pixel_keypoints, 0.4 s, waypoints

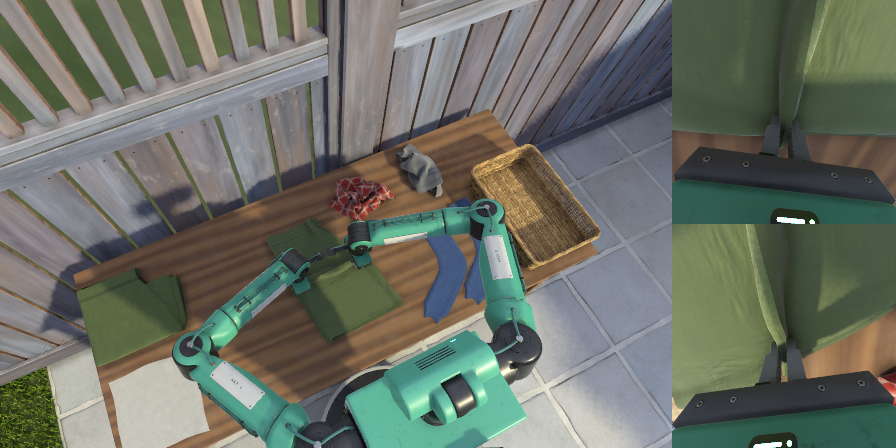R 69 128 1611, -2 44 90, -43 -81 39, 8. L -125 207 1570, -1 44 90, 43 81 -39, 11. Base. Camera 2326, 1 -43 -90

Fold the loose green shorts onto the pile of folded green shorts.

R522527482521552484518546482 L459569481463591484460583481 B500500500
